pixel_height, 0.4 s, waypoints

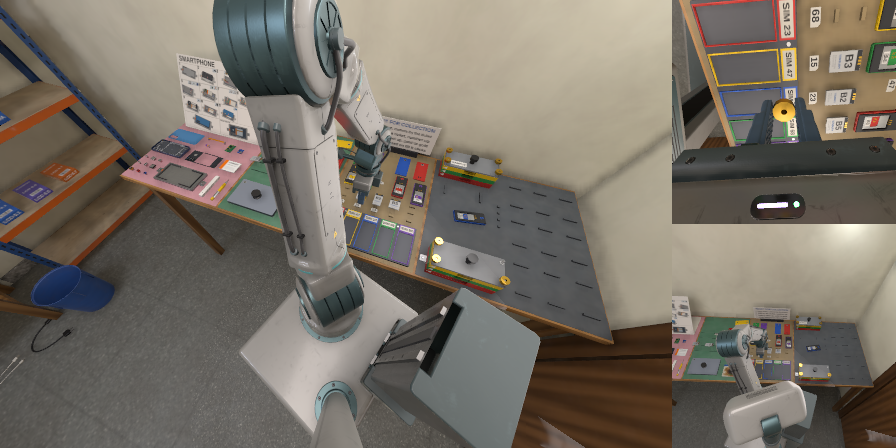R 85 563 465, -1 100 1, 34 0 94, 24. Base. Head -51 57. Camera 691, 0 84 54, 100 0 0

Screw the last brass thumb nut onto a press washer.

R405212128499498500492 B500500500
